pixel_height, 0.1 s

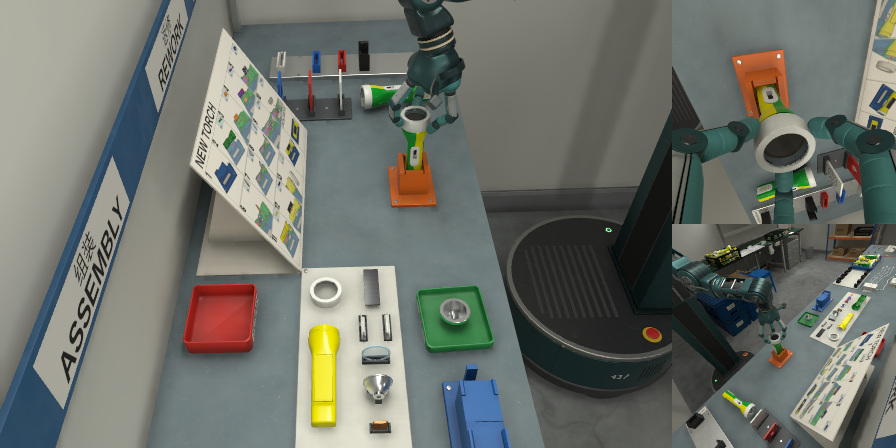R 127 700 958, -21 97 15, -78 -26 58, 52, tips 0 -34 152, 29 17 152, -30 18 152. Base. Camera 878, -2 72 70, 100 3 0

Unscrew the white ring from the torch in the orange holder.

R415116177501439500485t500511497i487492495m514492495
